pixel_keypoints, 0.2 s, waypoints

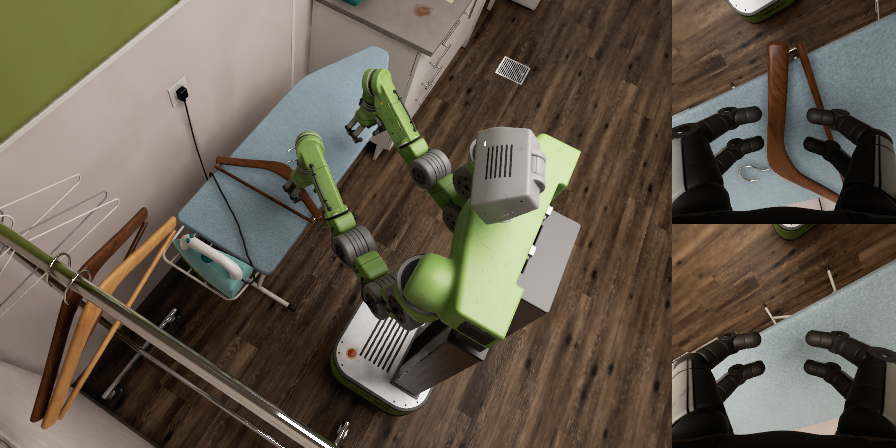R 98 -313 1616, -10 46 88, -85 42 -32, 43, tips 18 -30 130, 18 29 130, -18 30 131, -18 -30 131. L -103 -106 1526, -11 43 89, -82 46 -33, 44, tips 18 30 130, 18 -30 130, -18 -30 130, -18 30 131. Camera 2257, 10 -46 -88

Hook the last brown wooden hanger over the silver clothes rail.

R532331500534361499519371499t500500500i500500500m500500500r500500500 L472419513464453513477443510t501500500i500500500m500500500r500500500
